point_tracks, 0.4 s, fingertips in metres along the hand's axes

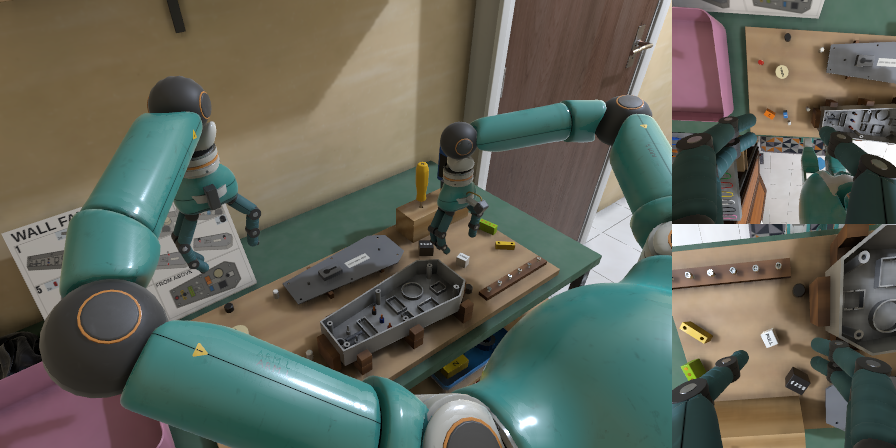R 269 34 971, 12 84 53, -86 35 -36, 69, tips 0 -48 146, 12 37 147, -12 37 147. L -176 40 678, 8 79 60, 84 -37 38, 70, tips 0 48 146, 12 -38 147, -12 -38 147. Base. Camera 736, -7 -79 -60
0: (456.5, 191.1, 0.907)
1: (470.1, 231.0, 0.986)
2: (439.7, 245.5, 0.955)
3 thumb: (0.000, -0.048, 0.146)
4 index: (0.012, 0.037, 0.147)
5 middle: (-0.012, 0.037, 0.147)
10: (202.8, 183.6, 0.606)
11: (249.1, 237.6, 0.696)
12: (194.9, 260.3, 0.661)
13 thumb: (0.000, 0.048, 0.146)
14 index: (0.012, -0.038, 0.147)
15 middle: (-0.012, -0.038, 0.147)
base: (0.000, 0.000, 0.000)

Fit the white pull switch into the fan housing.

0: (459.3, 200.5, 0.942)
1: (468.5, 240.9, 1.015)
2: (448.0, 250.6, 0.993)
3 thumb: (0.000, -0.032, 0.146)
4 index: (0.012, 0.026, 0.147)
5 middle: (-0.012, 0.026, 0.147)
10: (202.8, 183.4, 0.606)
11: (245.3, 239.1, 0.693)
12: (199.0, 258.5, 0.663)
13 thumb: (0.000, 0.043, 0.145)
14 index: (0.012, -0.033, 0.147)
15 middle: (-0.012, -0.033, 0.147)
